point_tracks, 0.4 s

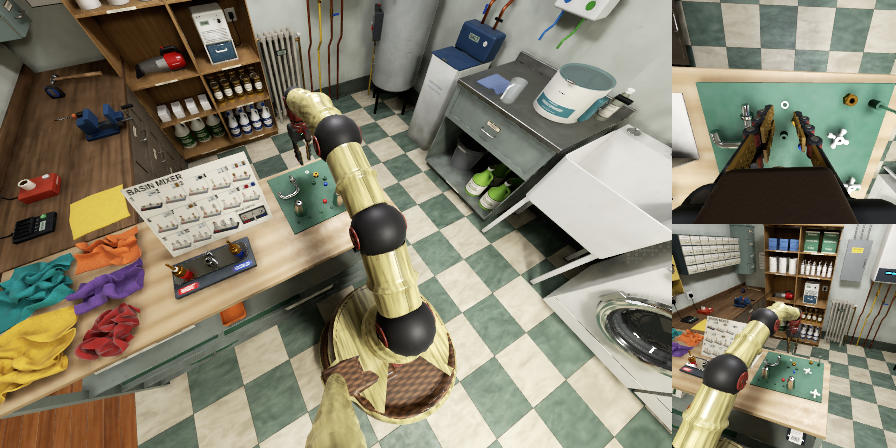R -148 -310 1046, 0 50 86, 85 -45 27, 32. Base. Camera 860, 0 -50 -87
0: (299.8, 135.1, 0.943)
1: (298.3, 158.8, 1.040)
2: (308.1, 154.6, 1.053)
base: (0.000, 0.000, 0.000)

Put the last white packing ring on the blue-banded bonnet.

0: (302.1, 146.4, 0.995)
1: (300.4, 168.0, 1.092)
2: (309.8, 163.9, 1.106)
